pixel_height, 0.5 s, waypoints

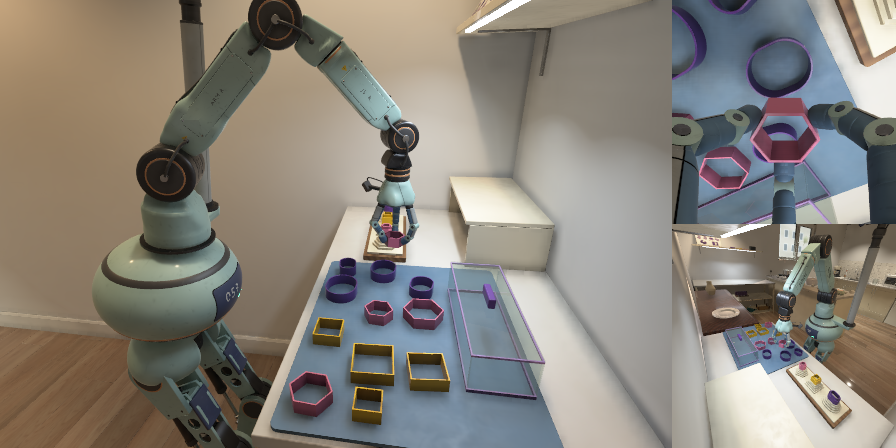R 139 397 873, -1 100 0, 95 1 31, 41, tips 0 -28 146, 25 15 146, -25 15 146. Base. Camera 525, -1 38 92, 100 2 0

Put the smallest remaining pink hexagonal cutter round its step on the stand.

R386214127501496500484t500509497i490494496m510494496 B500500500
